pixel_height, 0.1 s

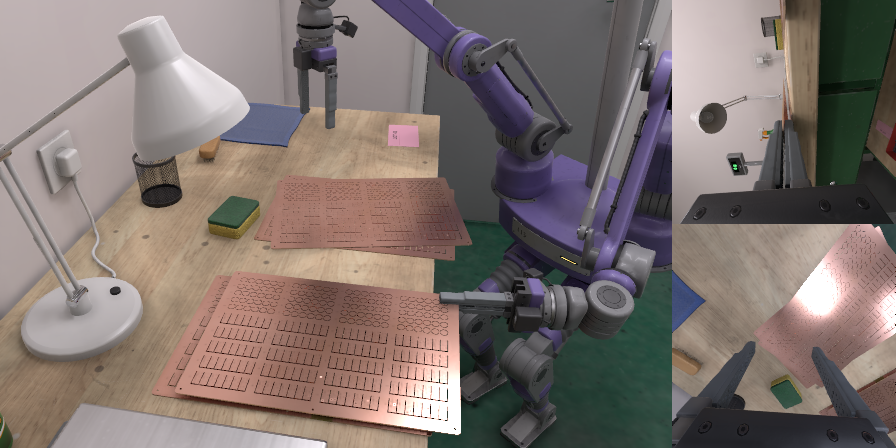R -36 423 1017, 0 100 0, 58 0 -82, 80. L 174 575 640, -100 -1 7, -1 100 0, 2. Camera 588, 0 56 83, 100 0 0

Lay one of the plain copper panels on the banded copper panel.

R316113165 L446305005500500498524
